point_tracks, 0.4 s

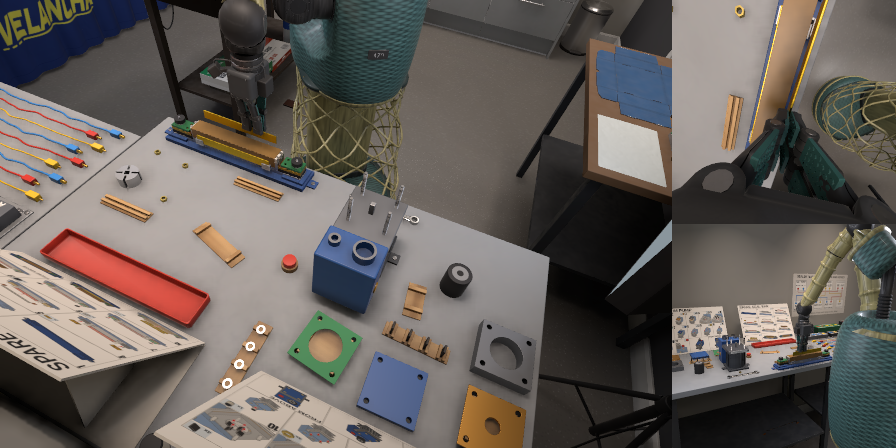R -191 -232 888, -8 62 78, 40 -70 59, 2. Base. Camera 668, 8 -62 -78
0: (248.1, 75.8, 0.794)
1: (250.4, 125.8, 0.882)
2: (255.4, 120.6, 0.895)
base: (0.000, 0.000, 0.000)

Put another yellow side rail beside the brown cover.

0: (249.4, 77.3, 0.797)
1: (251.8, 126.7, 0.885)
2: (256.3, 122.0, 0.897)
